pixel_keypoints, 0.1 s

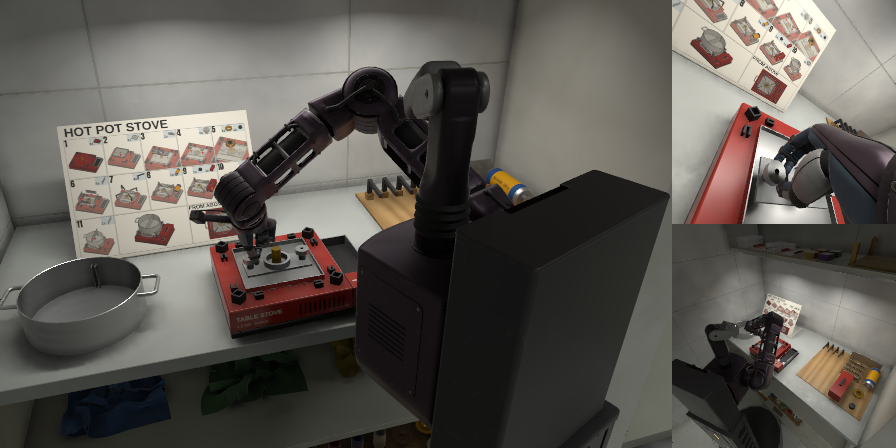R -160 63 1058, 0 88 48, 8 -47 88, 11, tips 3 29 102, 21 55 105, 5 51 103, -9 36 47, -18 35 43. Base. Camera 643, 1 -88 -47

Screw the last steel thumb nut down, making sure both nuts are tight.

R409463499411558491417538506t508487502i500508500m500512502r500499505l500499504 B500500500
